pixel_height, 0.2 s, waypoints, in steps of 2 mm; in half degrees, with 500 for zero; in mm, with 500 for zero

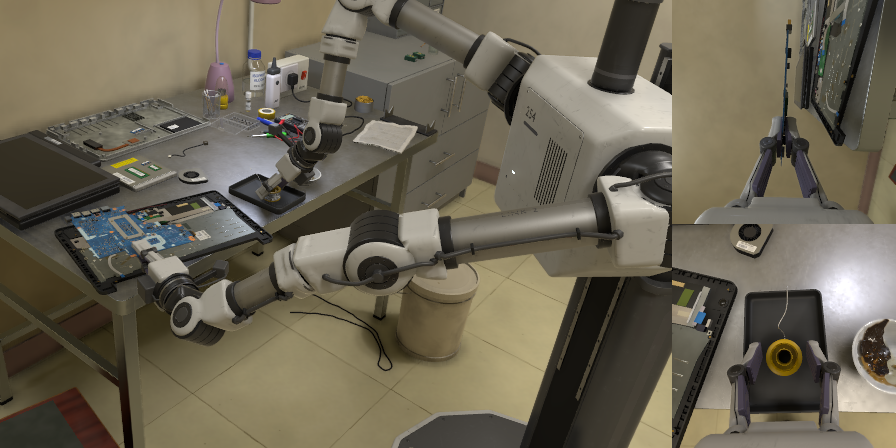R -84 733 1398, -50 80 33, 56 0 83, 57. L -279 655 975, -60 -2 80, -2 100 2, 3. Camera 1511, 5 50 86, 100 -10 0

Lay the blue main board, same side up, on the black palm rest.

R270174407500501500500 L141249428501500501497
